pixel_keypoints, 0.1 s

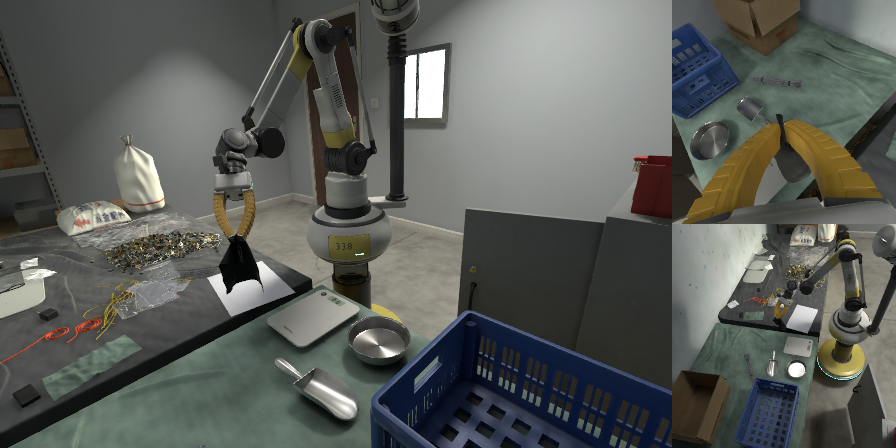R -229 34 752, 16 90 -39, -98 12 -14, 1. Camera 565, -6 -94 -34

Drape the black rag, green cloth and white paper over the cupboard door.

R415447494430512499418515493
